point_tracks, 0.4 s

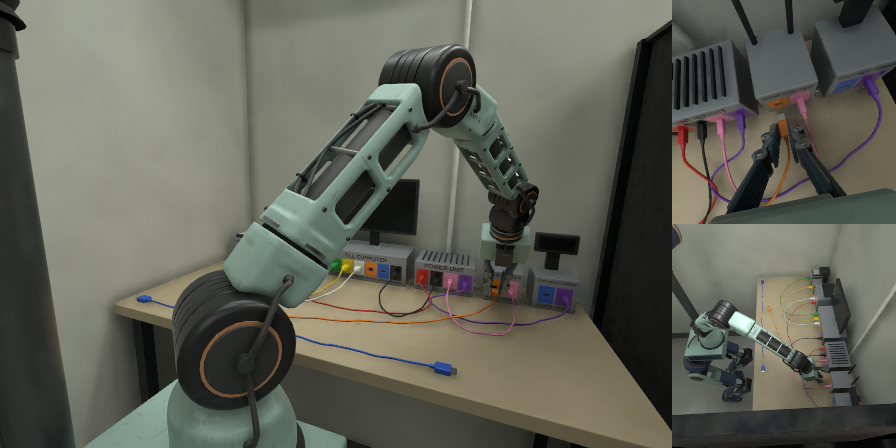R 396 159 819, 18 77 61, 92 9 -38, 15. Base. Camera 363, 2 -98 -19
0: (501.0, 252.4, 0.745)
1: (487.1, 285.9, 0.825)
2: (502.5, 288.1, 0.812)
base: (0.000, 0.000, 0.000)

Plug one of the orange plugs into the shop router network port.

0: (500.4, 250.2, 0.761)
1: (490.0, 283.8, 0.838)
2: (498.7, 285.0, 0.830)
